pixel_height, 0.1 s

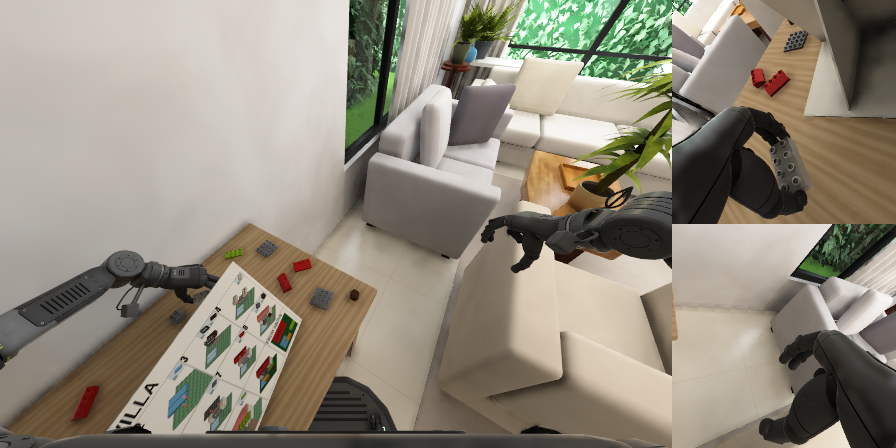R 372 411 296, 0 100 0, -26 0 97, 68, tips 15 5 124, 23 89 125, 6 89 125, -10 40 66, -21 39 59. L -397 646 303, 0 100 0, -92 0 -39, 58, tips 15 -10 124, 24 -83 125, 6 -83 125, -10 -42 56, -22 -41 51. Base. Head 0 47. Camera 724, 0 73 68, 100 0 0

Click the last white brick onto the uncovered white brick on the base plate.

R501251313t500500500m500500500r500501499l501500499 L204295079500500500485t501479497i499510499m500511497r500500500l501501501 B500500525
